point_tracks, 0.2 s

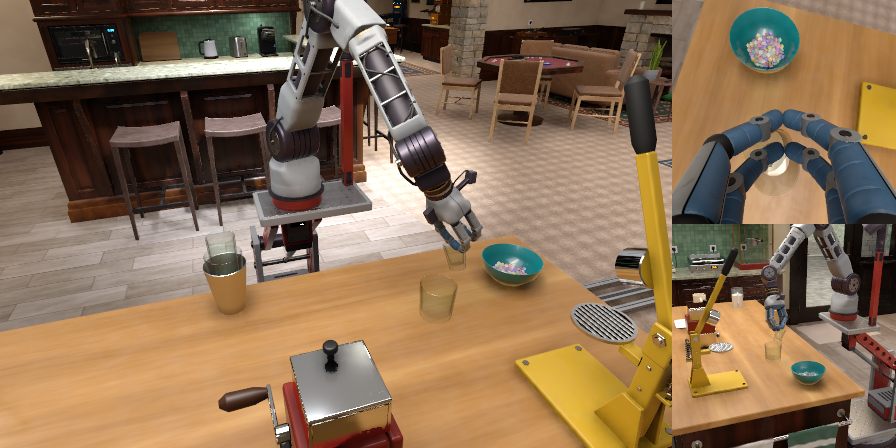R 283 36 930, 49 68 54, 47 31 -83, 0, tips 19 -7 146, 18 6 146, -18 8 146, -18 -8 147. Base. Camera 673, -2 -88 -48
0: (443.9, 200.7, 0.866)
1: (459.9, 237.9, 0.938)
2: (466.4, 241.0, 0.922)
3: (0.019, -0.007, 0.146)
4: (0.018, 0.006, 0.146)
5: (-0.018, 0.008, 0.146)
6: (-0.018, -0.008, 0.147)
base: (0.000, 0.000, 0.000)

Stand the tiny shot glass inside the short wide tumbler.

0: (432.3, 209.4, 0.855)
1: (449.3, 246.4, 0.928)
2: (455.7, 249.6, 0.912)
3: (0.019, -0.004, 0.144)
4: (0.018, 0.003, 0.145)
5: (-0.018, 0.004, 0.145)
6: (-0.018, -0.002, 0.144)
